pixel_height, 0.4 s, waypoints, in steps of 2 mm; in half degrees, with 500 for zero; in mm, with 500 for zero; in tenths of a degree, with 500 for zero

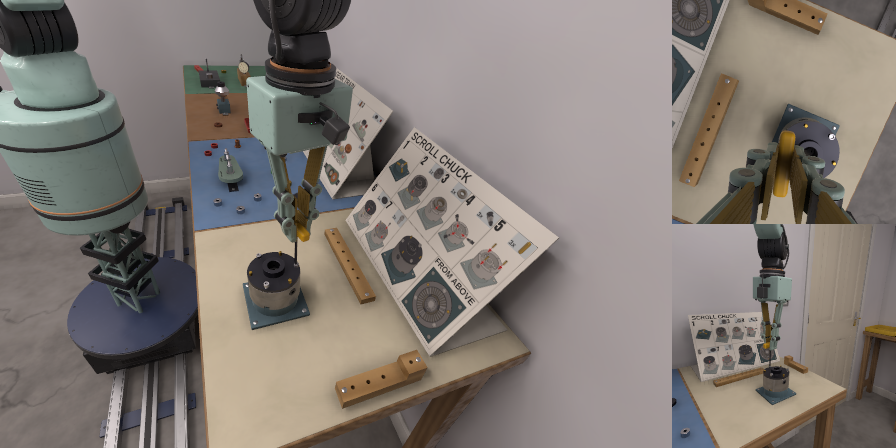R -35 364 447, 0 100 0, -81 0 -58, 14. Base. Camera 1419, 6 62 78, 100 -9 0

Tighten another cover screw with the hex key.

R297226525500501500496 B500500500
